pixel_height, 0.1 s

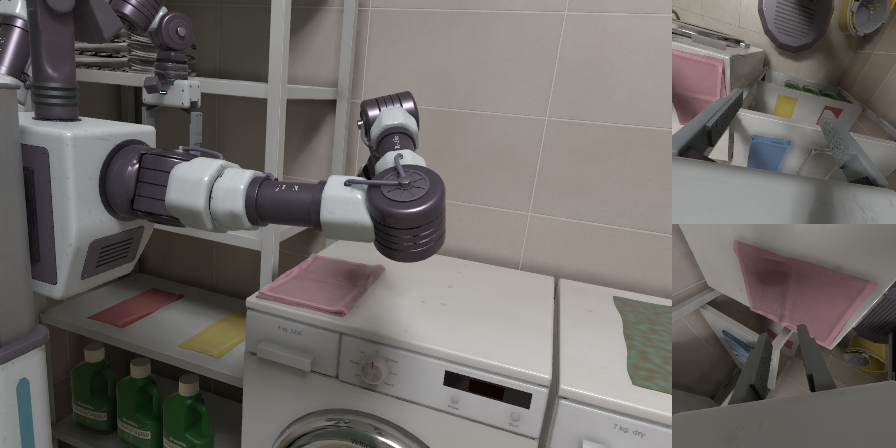R 55 286 1015, -21 80 56, 0 57 -82, 33. L -325 156 1059, 0 100 0, -92 0 39, 104. Camera 445, 2 26 96, 100 -8 0

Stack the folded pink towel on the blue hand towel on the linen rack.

R351229157499500501500 L171148289500500500500
